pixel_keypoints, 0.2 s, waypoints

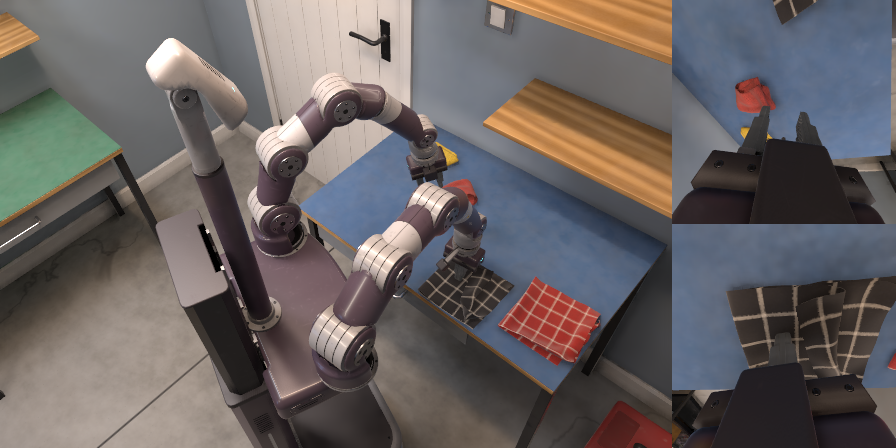R 341 138 1539, 6 63 78, 79 44 -42, 0. L 258 -108 1532, 24 51 82, -95 28 10, 40. Base. Camera 2066, -9 -64 -76

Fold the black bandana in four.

R628535499619571500628578498 L588400500 B500500500
